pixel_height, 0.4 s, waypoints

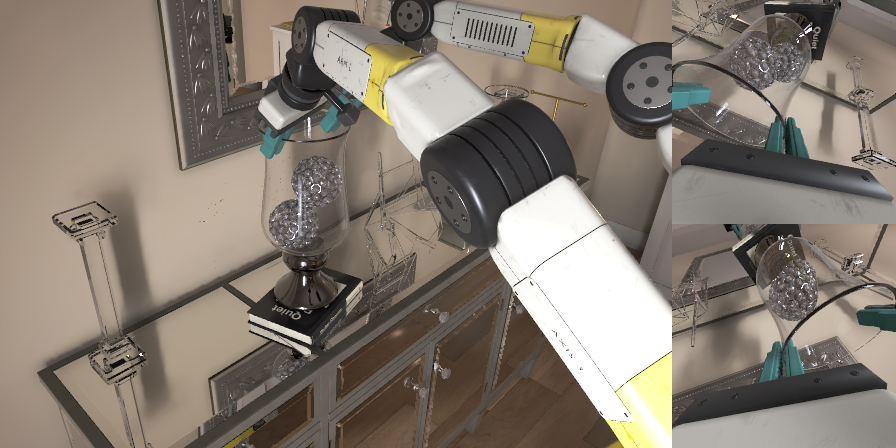R -5 376 1015, -53 79 30, -67 -17 -73, 8. L -103 377 903, -35 80 49, -64 18 -75, 7. Camera 747, 1 50 86, 100 -1 0

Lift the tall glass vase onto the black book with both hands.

R329126366499498501540 L272149365501502499540
